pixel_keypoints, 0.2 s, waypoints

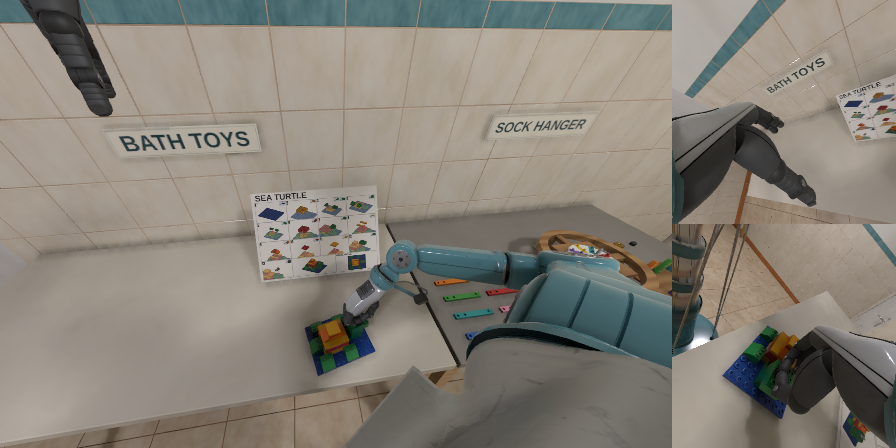R 60 257 591, 0 78 62, -93 22 -28, 0, tips 17 37 107, 20 49 105, 6 43 72. L -246 -135 232, 0 79 62, 63 48 -61, 96, tips 15 12 123, 21 -106 124, 4 -106 125. Base. Camera 634, 0 -79 -62

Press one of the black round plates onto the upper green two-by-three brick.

R525604502525642500519646500t501501499i499505502m500500499 L154087502263316500265295500 B500500500
